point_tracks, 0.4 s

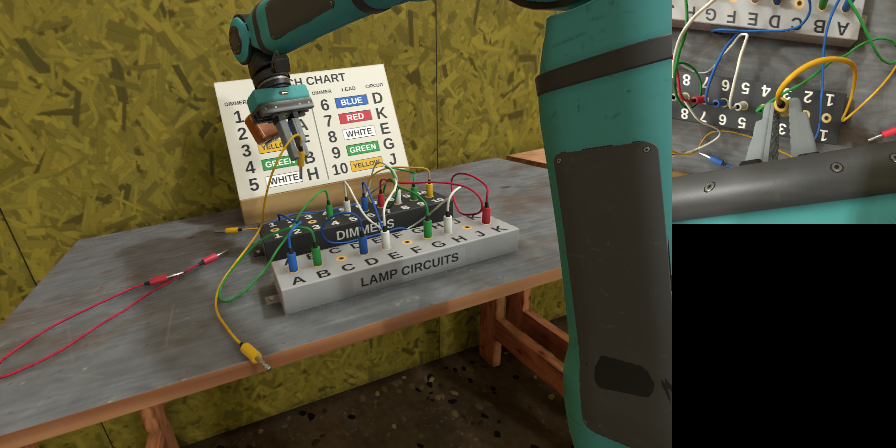R -71 -135 689, 35 94 2, -79 30 -54, 12. Camera 312, -11 -92 -36
0: (275.1, 91.1, 0.687)
1: (304.3, 149.7, 0.698)
2: (290.2, 153.0, 0.681)

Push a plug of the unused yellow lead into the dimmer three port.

0: (268.6, 141.3, 0.746)
1: (306.7, 186.6, 0.748)
2: (300.6, 189.5, 0.732)
